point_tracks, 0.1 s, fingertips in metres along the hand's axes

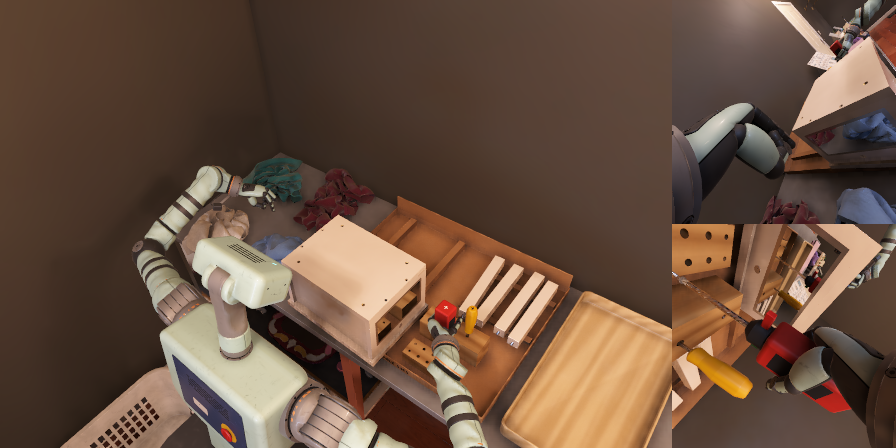R 305 244 1386, 69 -34 64, -72 -43 54, 13, tips 11 20 106, 19 50 100, 4 40 97. L -197 -47 1631, 55 64 54, -83 33 45, 0, tips 18 -37 67, 15 -40 104, 5 -37 62. Base. Camera 1373, -9 -72 -69
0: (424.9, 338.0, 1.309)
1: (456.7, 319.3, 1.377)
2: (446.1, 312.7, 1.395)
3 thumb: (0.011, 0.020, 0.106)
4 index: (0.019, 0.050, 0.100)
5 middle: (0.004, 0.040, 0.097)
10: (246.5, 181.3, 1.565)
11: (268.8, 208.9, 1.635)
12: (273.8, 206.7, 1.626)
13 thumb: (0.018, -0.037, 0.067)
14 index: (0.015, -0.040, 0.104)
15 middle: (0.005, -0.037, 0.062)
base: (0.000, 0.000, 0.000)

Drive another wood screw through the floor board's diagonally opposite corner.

0: (424.9, 334.7, 1.301)
1: (454.7, 314.9, 1.373)
2: (448.2, 310.9, 1.383)
3 thumb: (0.012, 0.042, 0.102)
4 index: (0.016, 0.029, 0.089)
5 middle: (0.004, 0.027, 0.088)
10: (246.5, 181.3, 1.565)
11: (268.7, 208.9, 1.635)
12: (273.7, 206.7, 1.626)
14 index: (0.015, -0.039, 0.105)
15 middle: (0.004, -0.036, 0.062)
